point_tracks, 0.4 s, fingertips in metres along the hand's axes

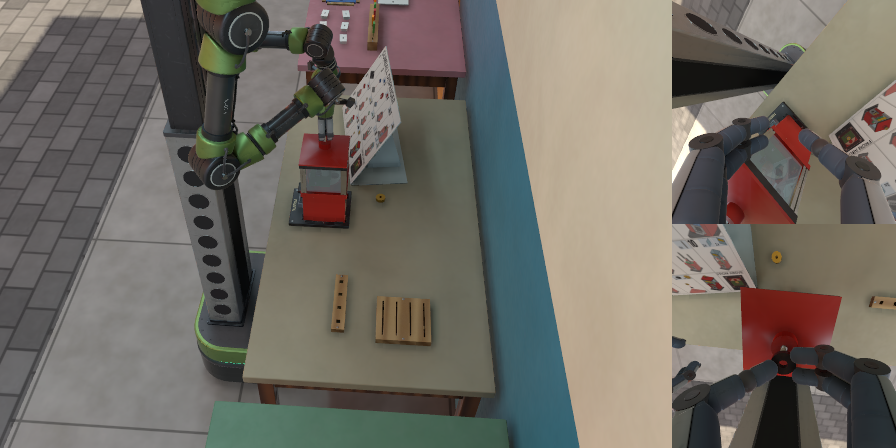R -34 -262 1890, -1 63 78, 11 77 -62, 12, tips 0 -15 129, 12 15 131, -12 15 131. L -66 -357 2050, -31 79 53, 77 -12 63, 32, tips 0 25 145, 12 -24 146, -12 -24 147. Base. Camera 1538, 0 -68 -74
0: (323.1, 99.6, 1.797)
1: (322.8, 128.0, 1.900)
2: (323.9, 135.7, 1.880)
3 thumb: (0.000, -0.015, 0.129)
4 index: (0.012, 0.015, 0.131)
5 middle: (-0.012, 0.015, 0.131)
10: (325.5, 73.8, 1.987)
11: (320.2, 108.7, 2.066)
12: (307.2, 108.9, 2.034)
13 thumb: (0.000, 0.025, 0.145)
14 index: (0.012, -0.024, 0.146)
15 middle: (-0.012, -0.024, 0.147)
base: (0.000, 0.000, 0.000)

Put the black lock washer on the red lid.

0: (322.9, 101.2, 1.801)
1: (322.9, 130.8, 1.901)
2: (323.5, 135.6, 1.889)
3 thumb: (0.000, -0.011, 0.126)
4 index: (0.012, 0.012, 0.129)
5 middle: (-0.012, 0.012, 0.129)
10: (325.5, 73.9, 1.987)
11: (320.2, 108.7, 2.066)
12: (307.2, 108.9, 2.034)
13 thumb: (0.000, 0.024, 0.145)
14 index: (0.012, -0.024, 0.147)
